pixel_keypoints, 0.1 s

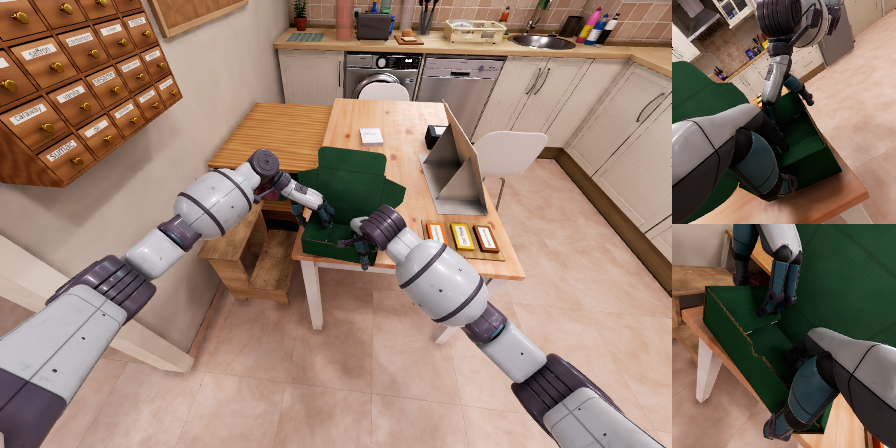R 80 84 815, 5 69 72, -15 -71 69, 102, tips 21 -3 153, 29 119 155, 6 120 154. L -71 0 836, 15 68 72, -98 0 20, 42, tips 21 -25 154, 30 -87 154, 6 -88 155. Base. Head 4 48. Camera 1425, 0 -67 -74

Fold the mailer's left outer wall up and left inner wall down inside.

R524502516527562511519523507t500501500i501500500m501500502 L476464511472502508486504517t501497500i500499500m500500500 B500500500 E500500
